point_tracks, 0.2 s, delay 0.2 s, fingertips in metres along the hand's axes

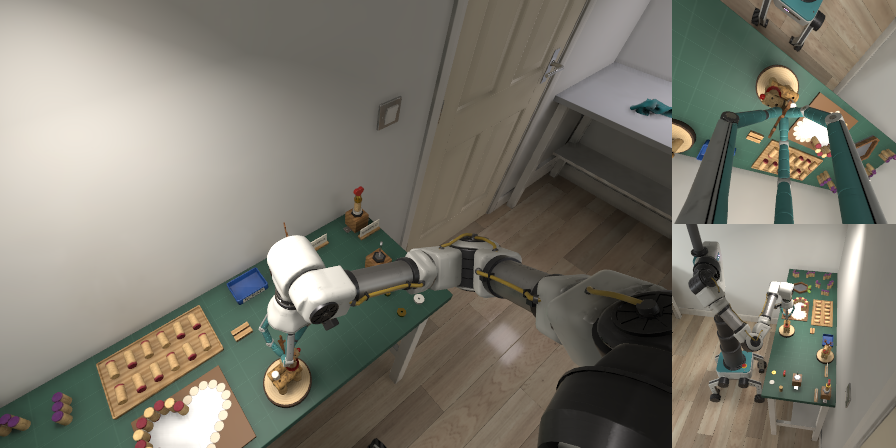R -113 280 773, -16 74 66, -73 36 -58, 2, tips 0 -10 201, 6 3 199, -6 3 200. Base. Camera 940, 0 -65 -76
0: (287.0, 321.8, 0.694)
1: (287.0, 349.6, 0.779)
2: (278.7, 355.4, 0.766)
3 thumb: (0.000, -0.010, 0.201)
4 index: (0.006, 0.003, 0.199)
5 middle: (-0.006, 0.003, 0.200)
base: (0.000, 0.000, 0.000)

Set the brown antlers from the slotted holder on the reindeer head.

0: (289.3, 321.2, 0.698)
1: (288.5, 349.2, 0.783)
2: (281.1, 354.4, 0.771)
3 thumb: (0.000, -0.002, 0.199)
4 index: (0.004, -0.002, 0.198)
5 middle: (-0.003, -0.003, 0.198)
